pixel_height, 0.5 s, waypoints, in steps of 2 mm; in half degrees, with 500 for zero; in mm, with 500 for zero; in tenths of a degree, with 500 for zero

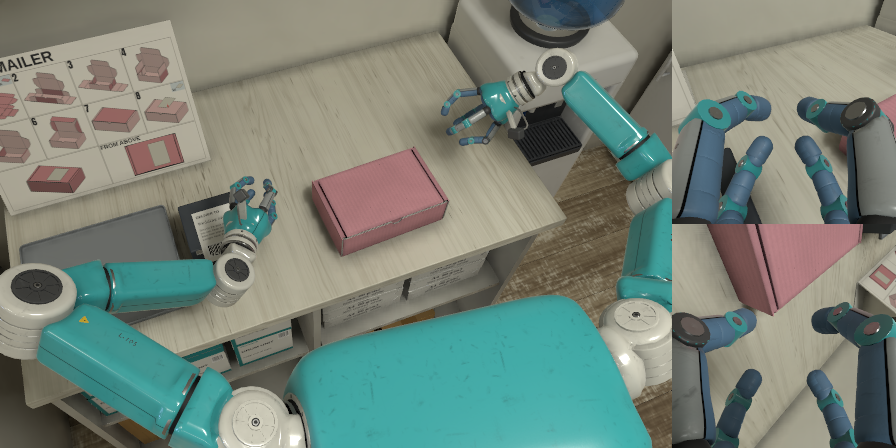R 260 891 781, -74 67 -8, -56 -53 64, 54, tips 0 -34 123, 33 0 123, 0 34 123, -33 0 123. L -122 897 624, 14 20 97, 72 -69 4, 29, tips 0 21 123, 21 0 123, 0 -21 123, -21 0 123. Base. Camera 1901, 2 85 52, 100 -2 0

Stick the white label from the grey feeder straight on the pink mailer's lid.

R455126507501500500501t500500500i501500500m500500500r500500500 L257191504501500500500t500500500i500500500m500500500r500500500 B418490573
